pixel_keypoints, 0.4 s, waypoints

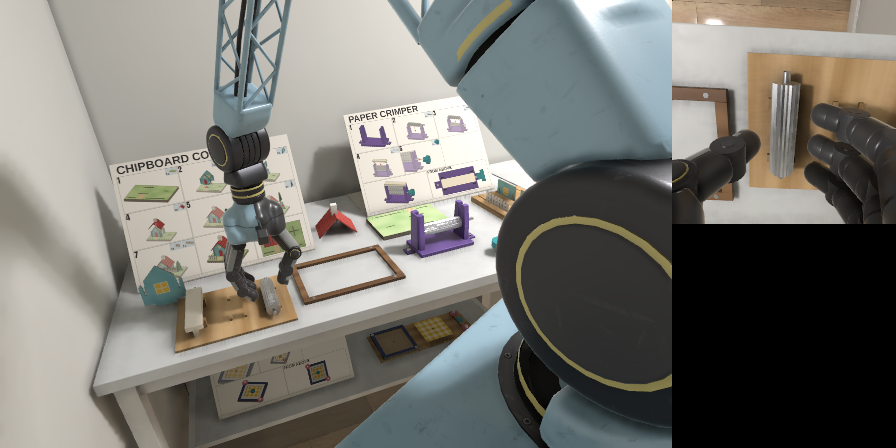R -141 110 833, 10 90 43, -95 22 -23, 42, tips 0 -33 176, 30 32 178, 0 32 178, -30 31 178. Camera 513, -10 -89 -44

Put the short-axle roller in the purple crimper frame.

R422521517449591517417604515t500500500i500500500m500500500r500500500
